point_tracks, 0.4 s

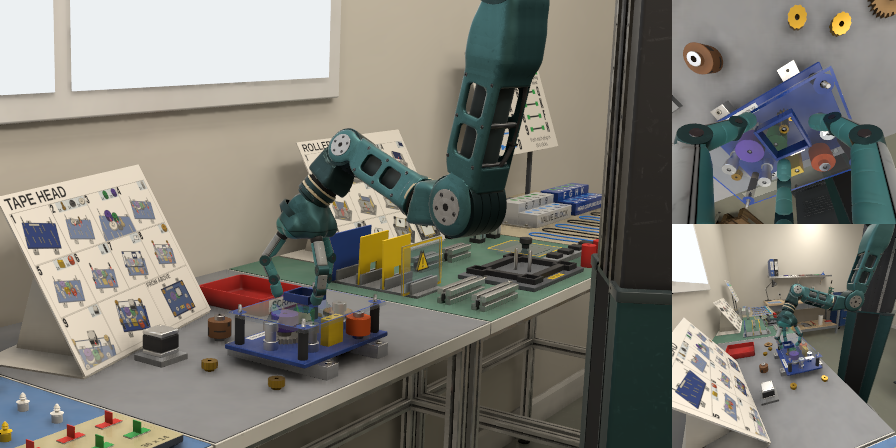R -51 110 1846, -3 99 16, 100 5 -9, 70, tips 0 -45 152, 36 21 152, -38 22 152. Base. Camera 1401, 3 -98 -19
0: (306.3, 217.9, 1.827)
1: (277.2, 288.2, 1.850)
2: (331.4, 291.0, 1.842)
3: (0.000, -0.045, 0.152)
4: (0.036, 0.021, 0.152)
5: (-0.038, 0.022, 0.152)
base: (0.000, 0.000, 0.000)

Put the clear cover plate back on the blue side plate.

0: (306.0, 202.1, 1.826)
1: (283.8, 272.9, 1.848)
2: (324.3, 275.0, 1.842)
3: (0.000, -0.032, 0.152)
4: (0.026, 0.015, 0.152)
5: (-0.027, 0.016, 0.152)
